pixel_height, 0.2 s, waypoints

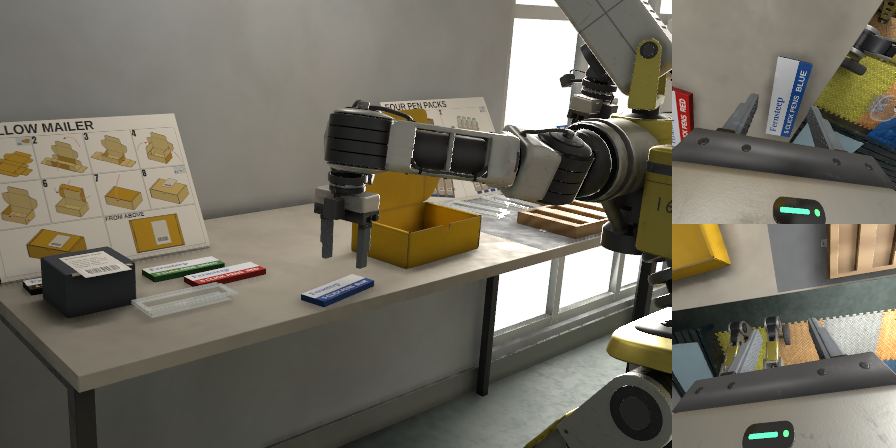R 520 252 1573, -12 99 12, 72 0 70, 65. L 30 410 1304, 0 100 1, 77 1 -64, 69. Base. Camera 474, 1 26 97, 100 -4 0

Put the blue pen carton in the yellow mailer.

R579152223 L341274032500499500500
